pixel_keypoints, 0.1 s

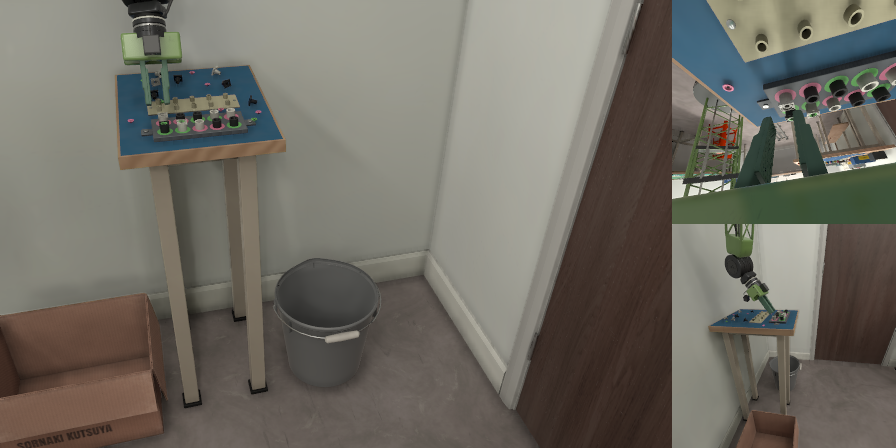R -352 -234 1259, 10 99 3, 96 -11 26, 24. Camera 1401, 4 -81 -58

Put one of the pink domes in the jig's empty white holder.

R311225487306319500326319500
